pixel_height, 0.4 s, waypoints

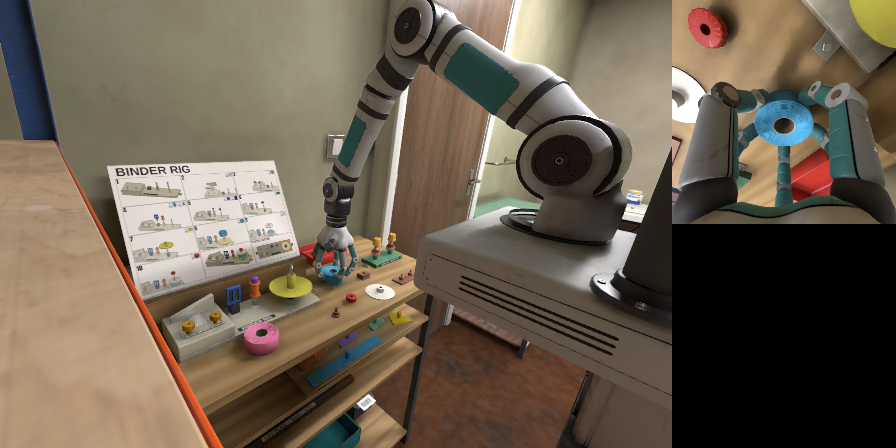R 20 425 830, 1 100 0, -44 1 90, 65, tips 0 -40 147, 39 -12 146, 24 33 147, -24 33 147, -38 -12 146. Base. Camera 458, 2 31 95, 100 -7 0

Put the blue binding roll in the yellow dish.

R329252099501499500485t500515495i482506494m488484493r512484493l517506494 B500500500
